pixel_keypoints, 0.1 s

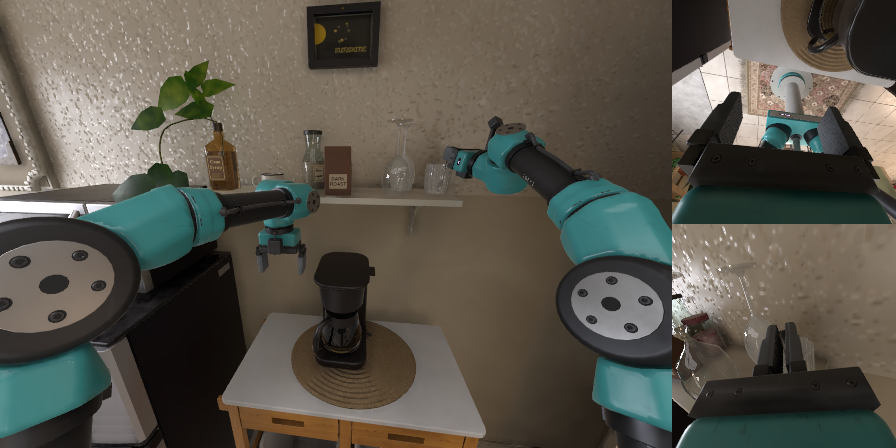R 350 -215 685, -30 -50 81, 95 -9 29, 8. L -142 114 601, 0 95 31, 99 3 -10, 94. Camera 1546, 0 -95 -31

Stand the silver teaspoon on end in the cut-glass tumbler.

R645411500610394502615394498
